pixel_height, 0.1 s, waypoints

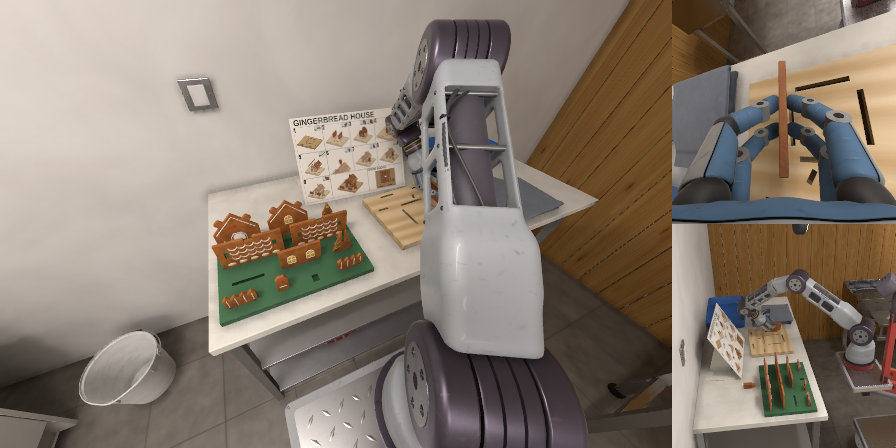R 336 434 614, 52 71 -48, -85 38 -36, 3, tips 18 -10 146, 18 9 146, -18 10 146, -18 -9 146. Base. Camera 531, 0 69 72, 100 0 0

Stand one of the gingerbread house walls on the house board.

R436192089502501501497t500508497i500489496m500487494r500513494 B500500500
